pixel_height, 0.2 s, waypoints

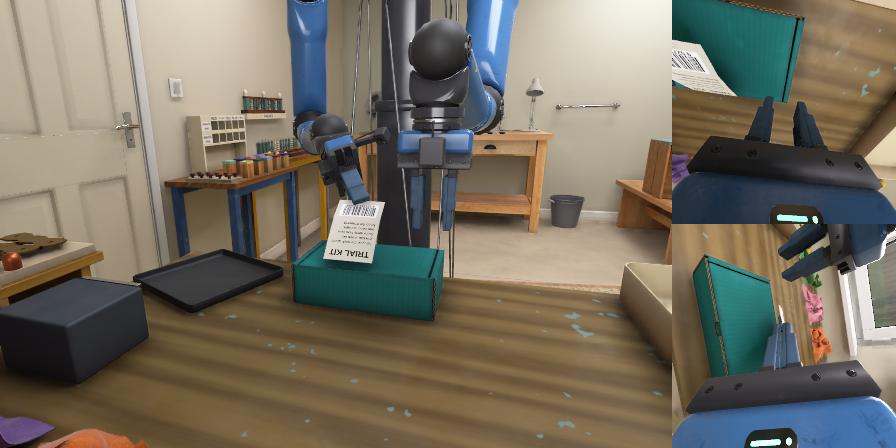R 37 134 661, 23 45 -86, -17 -85 -49, 0. L 133 145 558, -1 100 -4, 94 0 -34, 30. Base. Camera 288, -1 26 97, 100 2 0

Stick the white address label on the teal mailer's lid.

R359202147501500500499 L431219142 B500500500
